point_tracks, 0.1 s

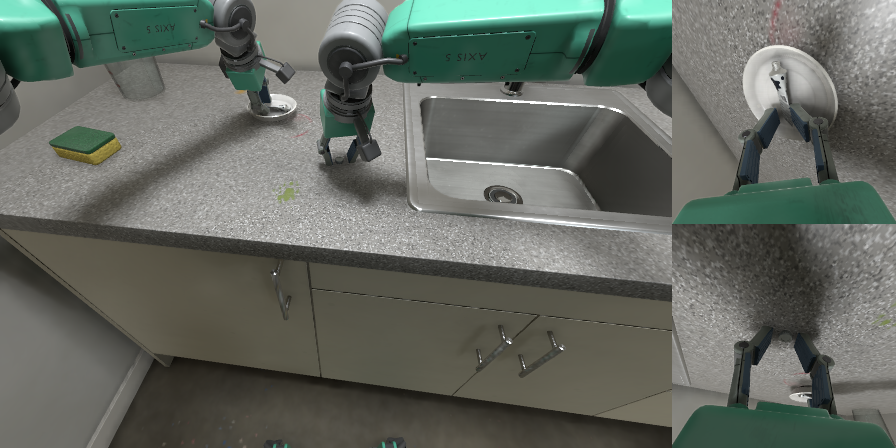R 8 -124 553, -7 39 92, -98 14 -13, 30. L -158 -267 670, 6 25 97, -12 96 -25, 15. Base. Camera 488, 0 -68 -74
0: (345.8, 105.9, 0.443)
1: (352.7, 153.6, 0.556)
2: (325.7, 156.6, 0.549)
10: (244.4, 60.4, 0.554)
11: (261.9, 109.2, 0.666)
12: (264.8, 95.6, 0.674)
base: (0.000, 0.000, 0.000)

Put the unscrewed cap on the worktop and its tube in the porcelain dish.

0: (346.3, 103.6, 0.438)
1: (353.1, 152.2, 0.551)
2: (325.9, 155.1, 0.545)
10: (243.6, 59.0, 0.551)
11: (261.4, 108.3, 0.662)
12: (264.3, 94.6, 0.671)
